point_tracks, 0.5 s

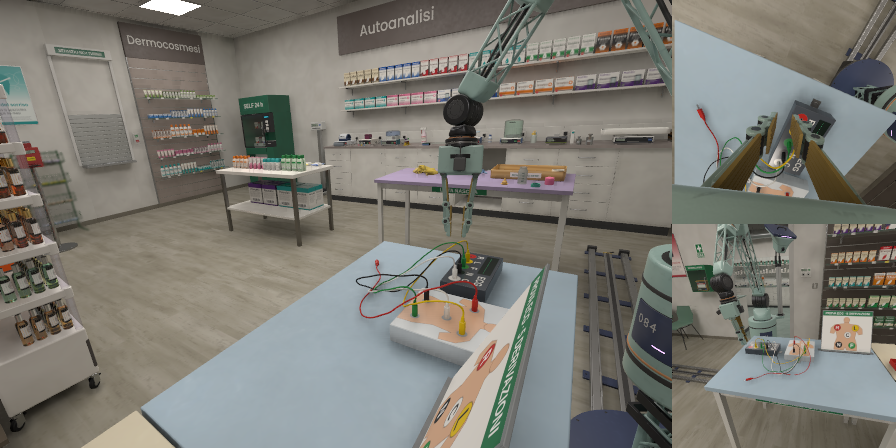R 362 13 990, -1 99 13, 93 6 -37, 28. Camera 451, -6 -95 -30
0: (457.8, 187.2, 0.974)
1: (447.1, 226.9, 0.999)
2: (464.1, 227.9, 0.981)

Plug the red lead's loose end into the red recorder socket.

0: (424.2, 189.8, 0.941)
1: (416.2, 225.9, 1.005)
2: (432.7, 226.1, 0.991)
